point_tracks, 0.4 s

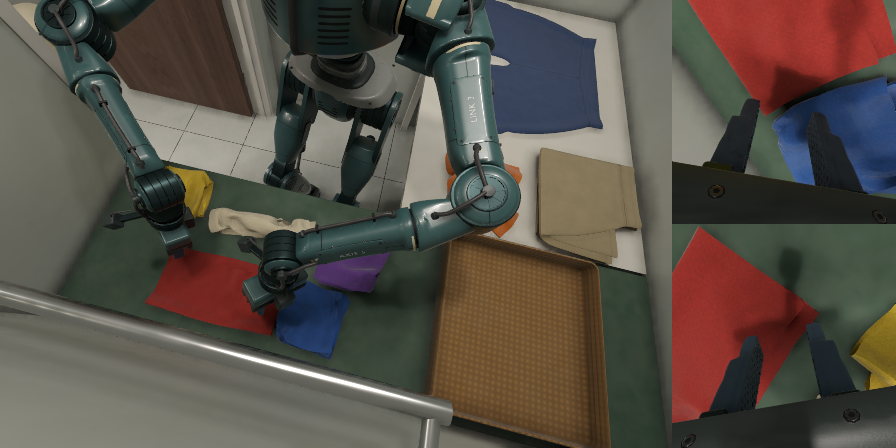R -361 47 687, -31 50 81, -54 -80 28, 36. L -137 167 646, -26 58 78, 79 -33 51, 39. Base. Camera 1530, 5 -36 -93
0: (166.3, 216.5, 0.589)
1: (178.2, 254.5, 0.679)
2: (168.3, 233.9, 0.694)
10: (276.0, 277.3, 0.553)
11: (282.3, 296.0, 0.661)
12: (256.8, 309.2, 0.631)
base: (0.000, 0.000, 0.000)

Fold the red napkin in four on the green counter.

0: (171.1, 214.5, 0.592)
1: (187.8, 254.0, 0.681)
2: (171.3, 236.0, 0.693)
10: (262.4, 285.8, 0.546)
11: (275.0, 306.2, 0.652)
12: (246.5, 314.6, 0.629)
